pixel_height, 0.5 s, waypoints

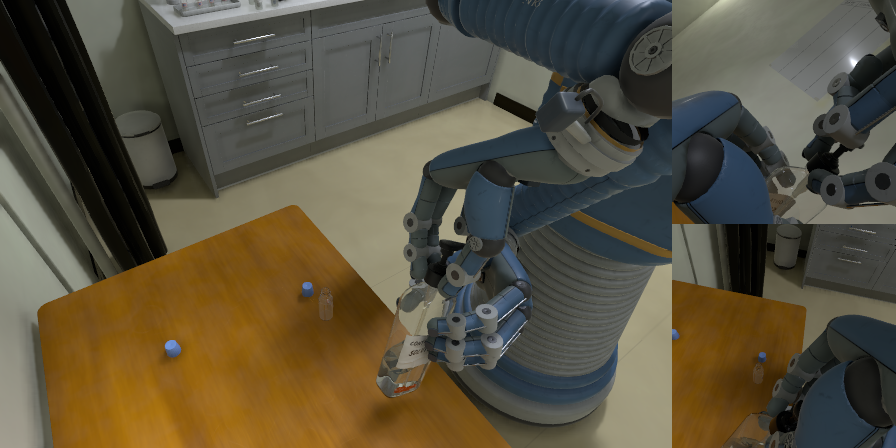R 138 403 334, -20 92 -33, -39 24 89, 20, tips 27 50 198, 42 95 199, 11 97 199, -19 69 90. L 131 474 313, -89 1 -46, -44 22 87, 39, tips 26 -40 198, 37 -105 199, 7 -104 199, -22 -103 194. Camera 679, 0 69 72, 100 0 0

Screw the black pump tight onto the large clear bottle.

R439271274500500499485t503524493i498489496m499488495r500500500 L428314207500500501485t502476495i500514496m501507498r500503499
